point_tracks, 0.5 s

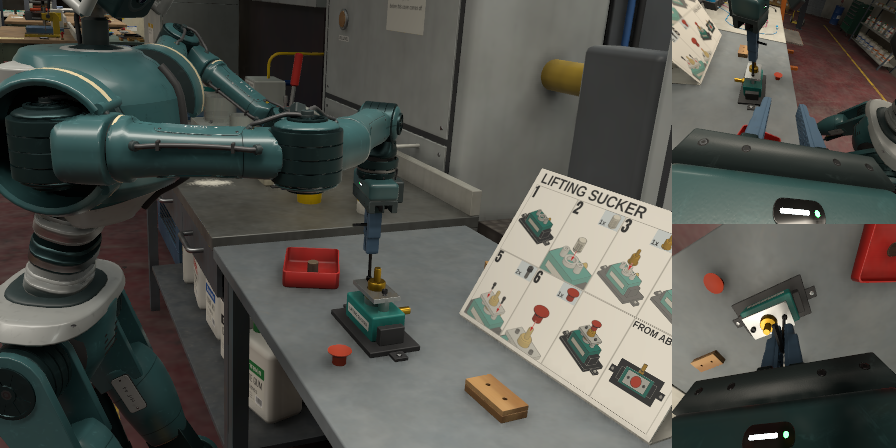R 59 35 1191, -5 95 32, -21 -32 92, 4. L -77 -80 1350, 20 62 -76, -97 3 -23, 36. Base. Camera 547, 5 -95 -31
0: (374.8, 174.7, 1.152)
1: (372.0, 246.6, 1.179)
2: (368.2, 241.5, 1.202)
10: (285.0, 146.8, 1.441)
11: (279.7, 181.3, 1.343)
12: (308.7, 180.8, 1.356)
base: (0.000, 0.000, 0.000)

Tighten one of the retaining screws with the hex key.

0: (374.6, 179.3, 1.155)
1: (372.8, 250.3, 1.185)
2: (366.6, 246.3, 1.201)
10: (285.1, 147.0, 1.441)
11: (279.8, 181.4, 1.344)
12: (308.8, 181.0, 1.357)
